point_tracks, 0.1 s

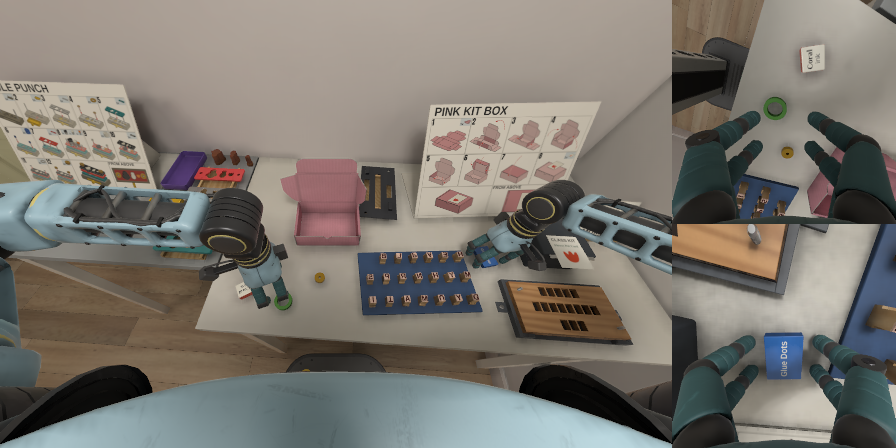R 396 84 608, 0 56 83, -98 14 -10, 59, tips 19 -37 131, 19 38 131, -19 37 131, -19 -38 131. L -134 121 485, 0 56 83, -34 -78 53, 48, tips 19 32 131, 19 -32 131, -19 -32 131, -19 32 131. Base. Head 0 56. Camera 566, 0 -56 -83
0: (515.4, 230.3, 0.509)
1: (499.4, 252.5, 0.612)
2: (472.0, 257.2, 0.604)
3: (0.019, -0.037, 0.131)
4: (0.019, 0.038, 0.131)
5: (-0.019, 0.037, 0.131)
6: (-0.019, -0.038, 0.131)
10: (254.9, 255.3, 0.386)
11: (268.1, 266.5, 0.503)
12: (274.6, 296.1, 0.467)
13: (0.019, 0.032, 0.131)
14: (0.019, -0.032, 0.131)
15: (-0.019, -0.032, 0.131)
16: (-0.019, 0.032, 0.131)
base: (0.000, 0.000, 0.000)
head: (-0.001, 0.976)

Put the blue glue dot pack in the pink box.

0: (515.1, 229.9, 0.509)
1: (495.0, 252.8, 0.611)
2: (476.0, 256.1, 0.606)
3: (0.019, -0.025, 0.131)
4: (0.019, 0.026, 0.131)
5: (-0.019, 0.025, 0.131)
6: (-0.019, -0.026, 0.131)
10: (254.8, 255.3, 0.385)
11: (268.1, 266.5, 0.503)
12: (274.6, 296.2, 0.467)
13: (0.019, 0.032, 0.130)
14: (0.019, -0.033, 0.131)
15: (-0.019, -0.033, 0.131)
head: (-0.001, 0.974)
